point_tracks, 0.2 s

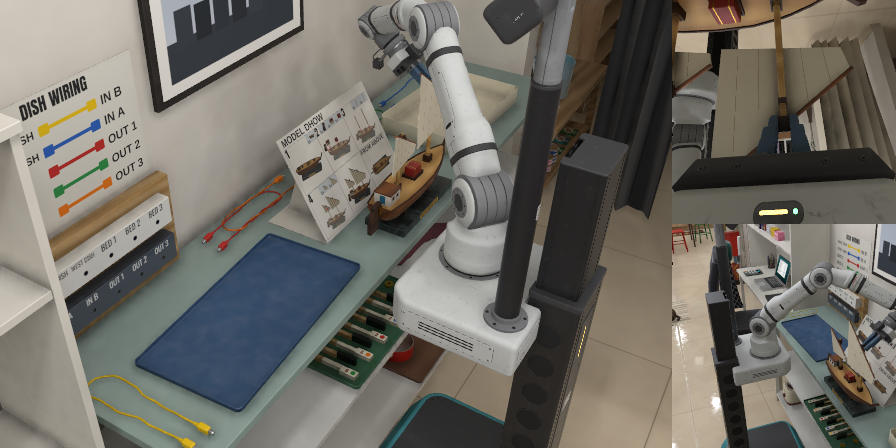R 252 -371 2044, 67 74 1, 53 -49 69, 15. Base. Camera 1224, 0 -81 -58
0: (399.2, 50.5, 2.043)
1: (426.6, 86.2, 2.032)
2: (432.4, 81.5, 2.056)
base: (0.000, 0.000, 0.000)

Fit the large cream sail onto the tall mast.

0: (399.1, 52.4, 2.046)
1: (427.7, 87.2, 2.039)
2: (431.0, 84.4, 2.053)
